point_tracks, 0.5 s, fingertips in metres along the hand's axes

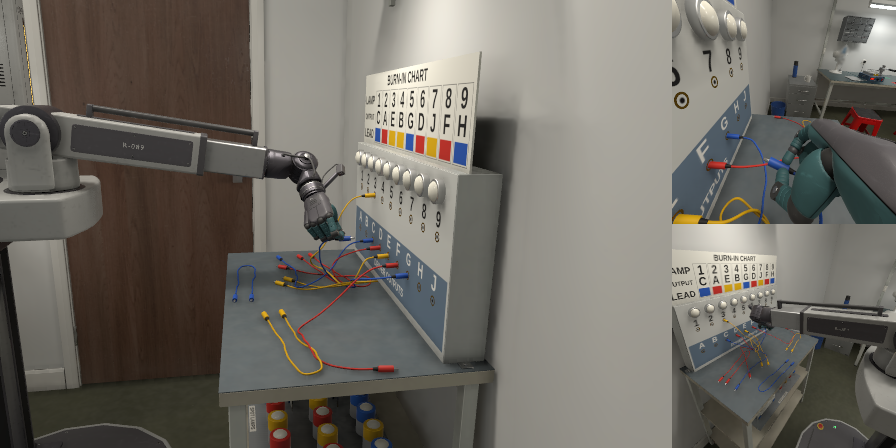R 16 44 1182, 51 85 13, -12 22 -97, 0, tips 18 37 104, 20 56 103, 7 33 70, -8 29 64, -17 31 57. Base. Camera 469, 2 -97 -23
0: (315.9, 198.6, 1.166)
1: (342.1, 240.3, 1.191)
2: (341.2, 242.5, 1.172)
3 thumb: (0.018, 0.037, 0.104)
4 index: (0.020, 0.056, 0.103)
5 middle: (0.007, 0.033, 0.070)
6 ring: (-0.008, 0.029, 0.064)
7 little: (-0.017, 0.031, 0.057)
base: (0.000, 0.000, 0.000)

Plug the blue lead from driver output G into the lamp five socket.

0: (340.1, 171.3, 1.181)
1: (366.6, 209.1, 1.226)
2: (368.8, 210.8, 1.207)
3 thumb: (0.021, 0.056, 0.090)
4 index: (0.022, 0.042, 0.092)
5 middle: (0.007, 0.032, 0.070)
6 ring: (-0.008, 0.029, 0.063)
7 little: (-0.016, 0.031, 0.057)
